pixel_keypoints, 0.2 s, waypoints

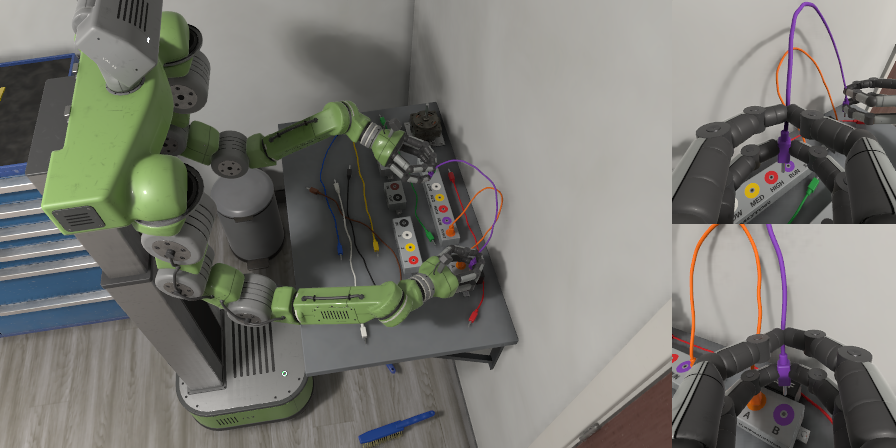R 317 82 1292, 82 -34 47, 56 67 -49, 0, tips 18 -5 144, 18 5 144, -18 10 145, -18 -11 145. L 226 -131 1350, 86 51 -8, -48 74 -46, 0, tips 18 7 144, 18 -4 142, -18 -10 145, -18 12 145. Base. Camera 1246, -6 -56 -82

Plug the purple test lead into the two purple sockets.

R598584508t500515492i500474484m500470482r500532482 L553392497595431492598422493t500484491i500522487m500530483r500470483 B500500500
